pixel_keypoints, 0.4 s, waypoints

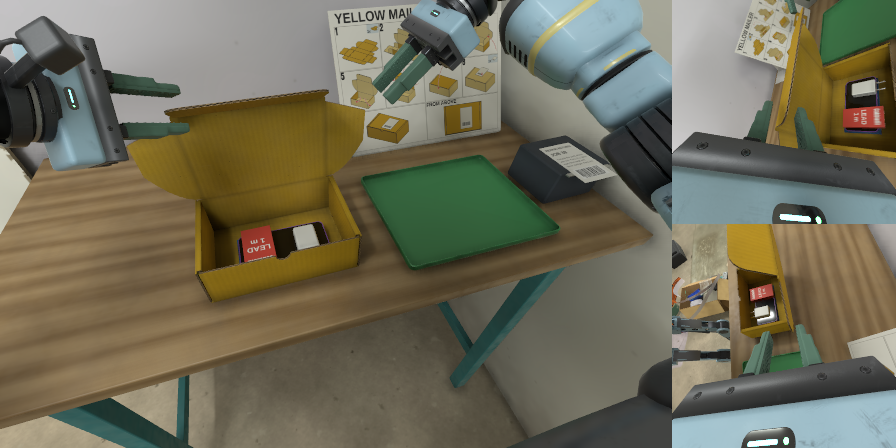R 77 -206 484, -68 64 36, -29 -68 67, 33. L -194 -134 376, 51 -25 82, 17 97 19, 32. Base. Head -17 46. Camera 1255, 0 -69 -72

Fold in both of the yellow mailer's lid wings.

R613193499 L124276410282362419274295457 B500500500 E500500
